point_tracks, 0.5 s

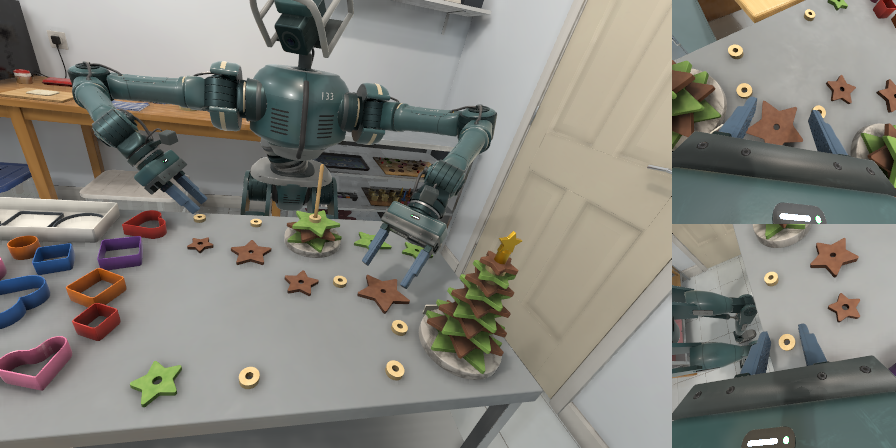R -321 -49 710, 60 69 41, 1 50 -86, 40. L 93 84 567, -56 81 -15, -75 -42 50, 73. Base. Camera 1205, 15 -85 -50
0: (152.0, 161.6, 0.661)
1: (200.6, 196.1, 0.736)
2: (190.7, 207.7, 0.684)
10: (419.6, 215.5, 0.585)
11: (365.3, 256.3, 0.590)
12: (407.9, 281.7, 0.543)
base: (0.000, 0.000, 0.000)

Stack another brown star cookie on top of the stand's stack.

0: (152.0, 161.8, 0.661)
1: (200.6, 196.3, 0.736)
2: (190.8, 207.8, 0.685)
10: (416.9, 224.6, 0.590)
11: (363.3, 265.2, 0.595)
12: (405.5, 290.9, 0.548)
